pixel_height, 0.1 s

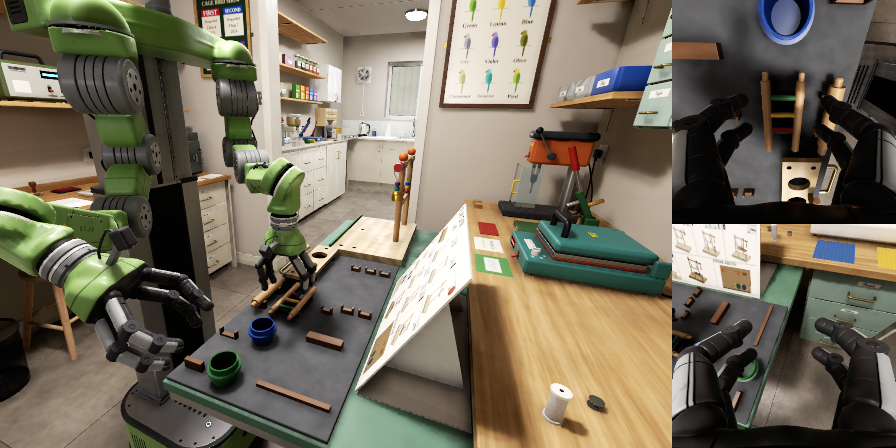R -201 279 346, 82 57 -5, -6 0 -100, 66, tips 18 -41 146, 18 41 147, -18 41 147, -18 -41 147. L -108 377 633, 0 100 0, -93 0 36, 75, tips 19 46 146, 18 -45 146, -18 -45 146, -18 45 147. Base. Camera 462, 1 33 94, 100 -3 0

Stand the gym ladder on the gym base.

R183329183500500500499t500500500i500500500m500501500r500499500 L286293061500500500501t500500500i500500500m500500500r500500500 B500500500
